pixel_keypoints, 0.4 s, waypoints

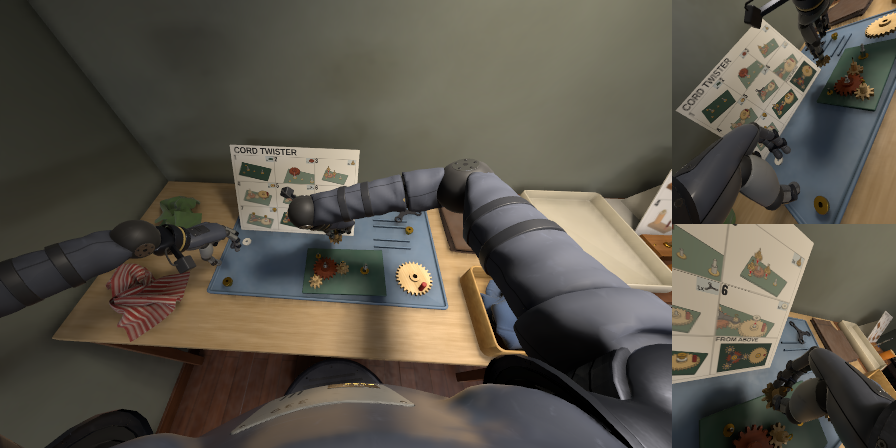R -2 26 692, 0 60 80, 73 -54 41, 8, tips 15 34 124, 24 55 125, 6 59 125, -10 43 56, -22 42 51. L -305 84 624, 0 61 80, -55 67 -51, 42, tips 15 -18 124, 24 -75 126, 6 -75 125, -10 -40 66, -21 -39 60. Camera 691, 0 -61 -79

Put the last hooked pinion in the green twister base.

R477482475478523480483518475t500508498i499497499m500496499r500500500l500500500 L371505499382554503398533496t500500500i500500500m500500500r500500500l500500500
